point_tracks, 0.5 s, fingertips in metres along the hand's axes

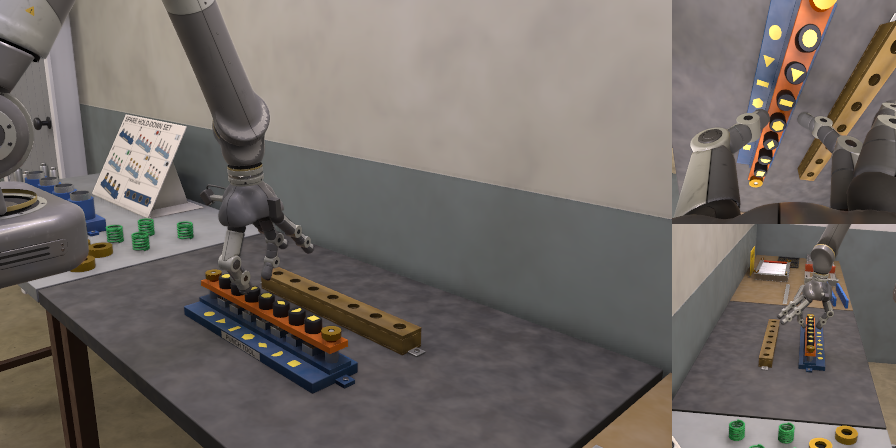R -144 91 1144, 5 94 35, 53 -32 78, 38, tips 0 -32 175, 30 123 159, 0 29 178, -30 124 157. Camera 1382, 0 -96 -29
0: (248.6, 210.7, 1.102)
1: (244.5, 279.9, 1.121)
2: (264.9, 267.6, 1.167)
3 thumb: (0.000, -0.032, 0.175)
4 index: (0.030, 0.123, 0.159)
5 middle: (0.000, 0.029, 0.178)
6 ring: (-0.030, 0.124, 0.157)

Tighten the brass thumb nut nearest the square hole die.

0: (293.3, 228.5, 1.017)
1: (289.3, 303.6, 1.034)
2: (305.7, 288.4, 1.083)
3 thumb: (0.000, -0.032, 0.176)
4 index: (0.030, 0.125, 0.157)
5 middle: (0.000, 0.030, 0.178)
6 ring: (-0.030, 0.124, 0.158)
